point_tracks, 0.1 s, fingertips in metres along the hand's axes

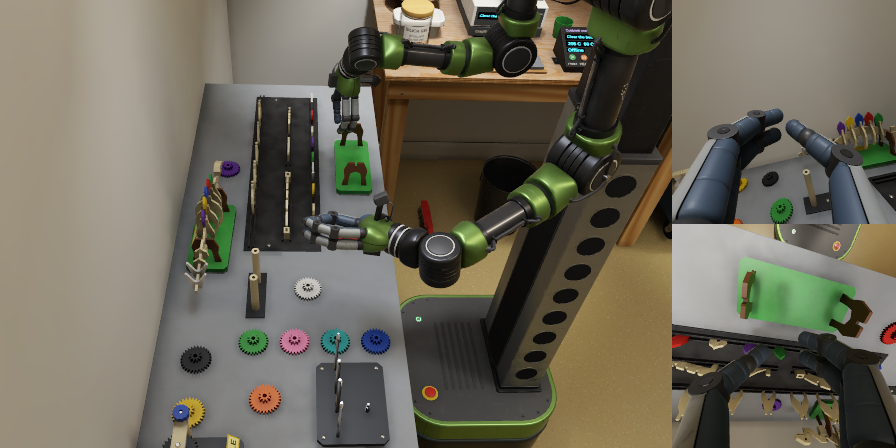R 13 -253 1582, -11 78 61, 35 61 -71, 31, tips 0 -24 146, 12 23 147, -12 23 147. L -43 2 1133, -99 -13 -11, -4 -44 90, 3, tips 0 11 146, 12 -10 147, -12 -10 147. Base. Camera 1945, 5 -69 -72
0: (346.4, 77.4, 1.508)
1: (336.8, 116.8, 1.600)
2: (344.0, 126.8, 1.563)
3 thumb: (0.000, -0.024, 0.146)
4 index: (0.012, 0.023, 0.147)
5 middle: (-0.012, 0.023, 0.147)
10: (376.3, 232.8, 1.146)
11: (310.7, 221.3, 1.143)
12: (310.8, 227.0, 1.122)
13 thumb: (0.000, 0.011, 0.146)
14 index: (0.012, -0.010, 0.147)
15 middle: (-0.012, -0.010, 0.147)
base: (0.000, 0.000, 0.000)

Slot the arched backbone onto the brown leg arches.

0: (323.2, 93.7, 1.467)
1: (316.9, 133.4, 1.560)
2: (330.9, 141.8, 1.531)
3 thumb: (0.000, -0.025, 0.146)
4 index: (0.012, 0.024, 0.147)
5 middle: (-0.012, 0.024, 0.147)
10: (375.8, 233.0, 1.146)
11: (310.2, 221.6, 1.143)
12: (310.2, 227.3, 1.123)
13 thumb: (0.000, 0.010, 0.146)
14 index: (0.012, -0.009, 0.147)
15 middle: (-0.012, -0.009, 0.147)
